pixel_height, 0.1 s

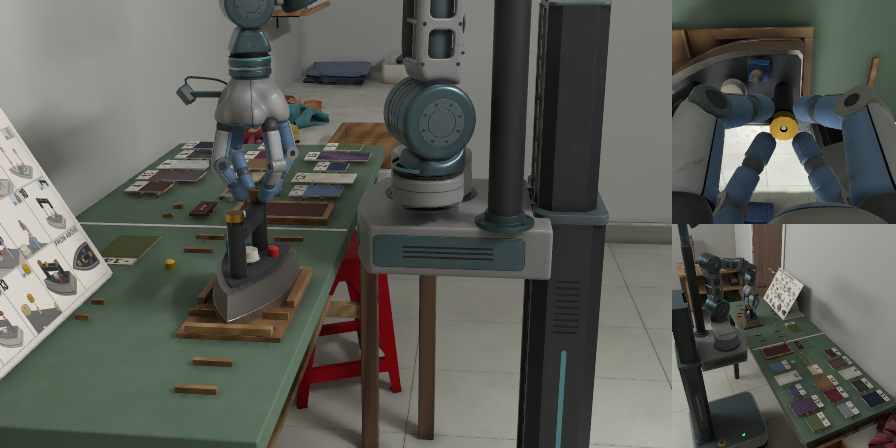R -123 337 1237, 0 100 0, 82 0 58, 30, tips 0 -25 158, 24 0 158, 0 24 158, -24 0 157. Base. Camera 493, -1 31 95, 100 2 0

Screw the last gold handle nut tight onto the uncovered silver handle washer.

R255185156500457500499t500500500i500500500m500500500r499500501 B500500500
